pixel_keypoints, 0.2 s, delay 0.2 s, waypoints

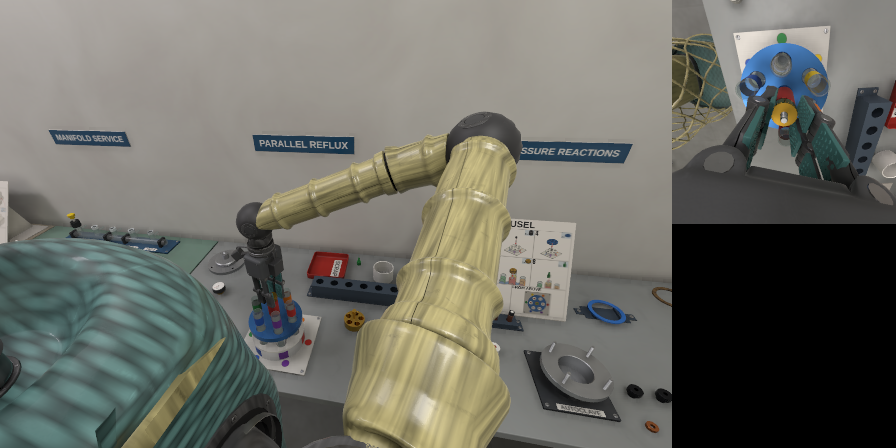R -174 189 835, 4 85 53, 52 -47 71, 26. Base. Camera 789, -4 -84 -54

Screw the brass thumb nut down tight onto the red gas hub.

R427551500429606514441600486 B501500500
